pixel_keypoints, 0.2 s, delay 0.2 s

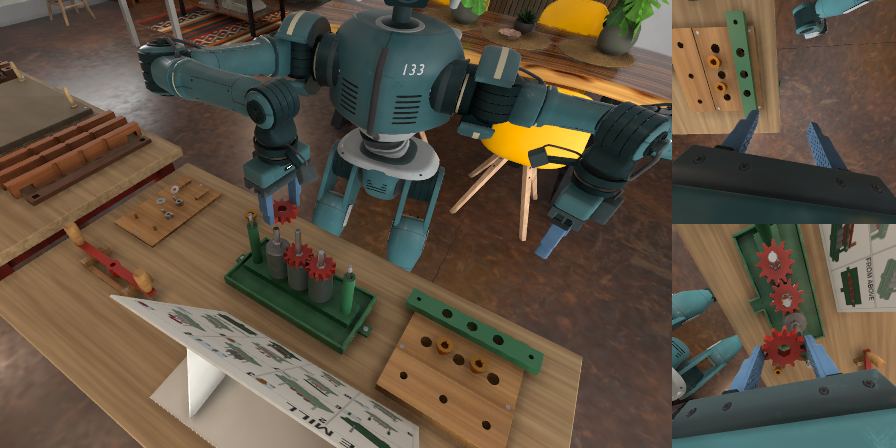R -100 -29 675, -4 69 72, -62 54 -56, 56. L 373 25 625, -5 70 71, 73 -46 51, 68. Base. Camera 1475, 5 -70 -72

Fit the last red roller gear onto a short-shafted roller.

R434412485449477485426508487 L753439500 B500500500
